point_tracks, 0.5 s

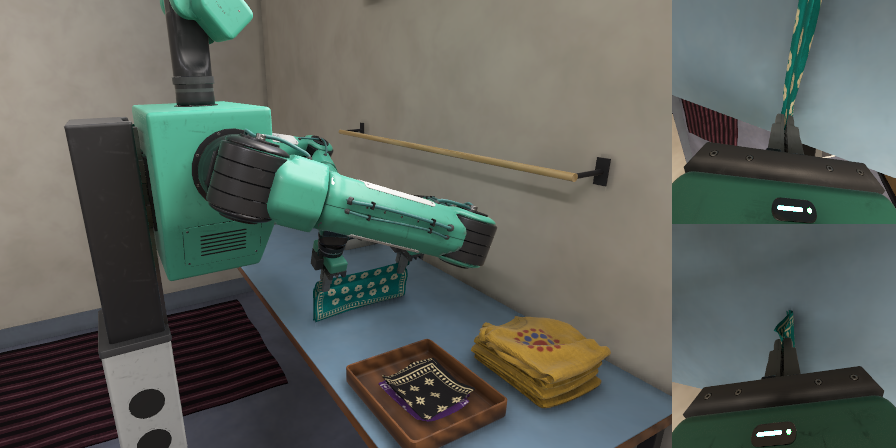R 186 128 1297, -12 81 57, 44 56 -70, 2. L -30 166 1194, -13 81 57, 43 56 -70, 2. Base. Camera 637, -3 -95 -31
0: (407.7, 233.9, 1.229)
1: (396.7, 264.5, 1.305)
2: (400.8, 269.2, 1.290)
10: (329.6, 250.0, 1.126)
11: (325.6, 287.5, 1.186)
12: (322.2, 282.1, 1.202)
base: (0.000, 0.000, 0.000)

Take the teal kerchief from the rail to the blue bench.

0: (420.7, 257.3, 1.193)
1: (405.7, 283.1, 1.278)
2: (409.3, 288.4, 1.266)
10: (341.3, 276.5, 1.090)
11: (333.7, 309.4, 1.162)
12: (330.0, 302.4, 1.176)
